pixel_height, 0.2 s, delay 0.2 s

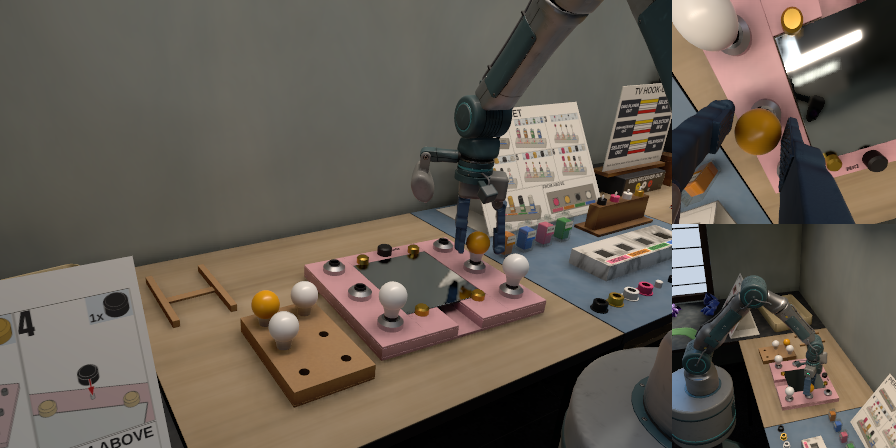R 263 437 943, 0 100 0, -99 0 17, 54. Base. Camera 514, 1 39 92, 100 -4 0

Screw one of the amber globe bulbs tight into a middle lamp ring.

R470249078500386500500 B500500500
